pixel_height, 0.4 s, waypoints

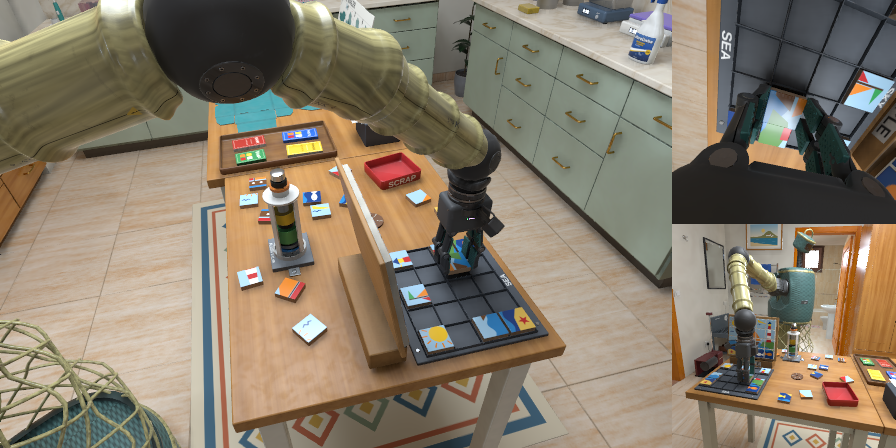R 203 604 621, 0 100 0, -98 0 -21, 45. Base. Camera 653, -4 63 77, 100 6 0

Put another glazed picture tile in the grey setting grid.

R454261034500500500485 B500500500
